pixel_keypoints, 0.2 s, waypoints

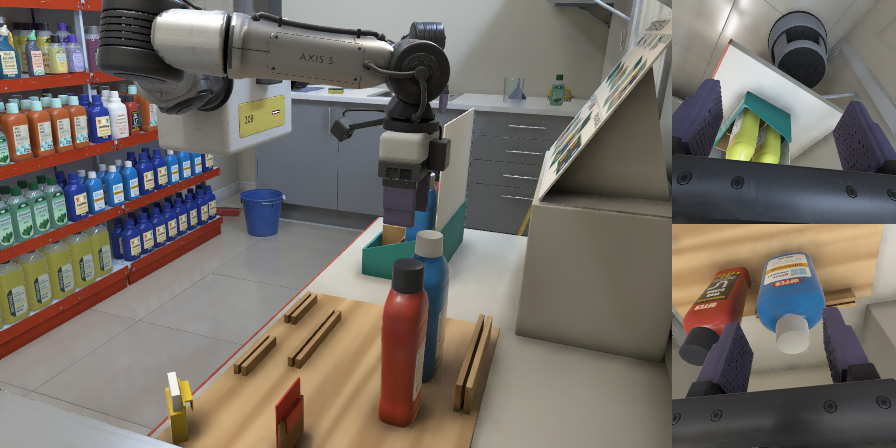R 92 -20 745, -2 94 33, 37 -30 88, 60. L 219 -294 1462, -2 95 32, 100 0 6, 94. Camera 461, 2 -95 -32

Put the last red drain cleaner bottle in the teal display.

R579354360562529362583495374 L587254500606327500562327499
